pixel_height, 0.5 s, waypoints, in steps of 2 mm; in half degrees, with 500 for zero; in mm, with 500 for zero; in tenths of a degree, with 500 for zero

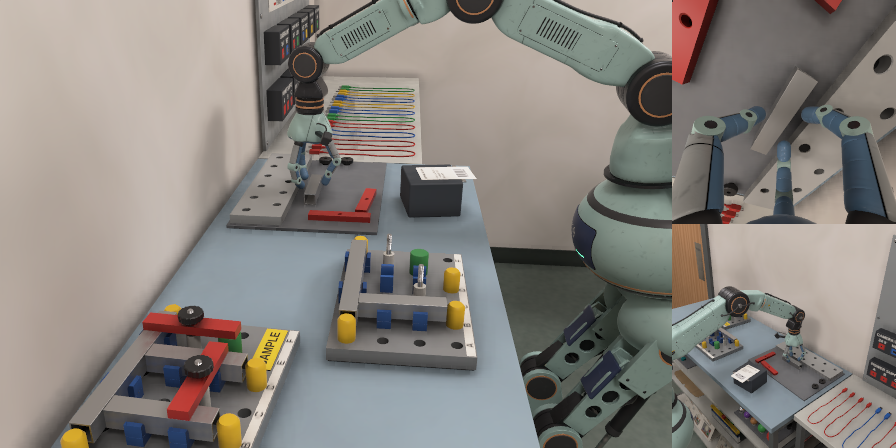R -58 474 1300, -1 100 0, -99 -1 10, 48, tips 0 -32 147, 27 16 146, -27 16 146. Base. Camera 1370, 0 41 91, 100 0 0

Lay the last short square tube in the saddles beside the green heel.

R309182442500499500499t500500500i500500500m500500500 B500500500
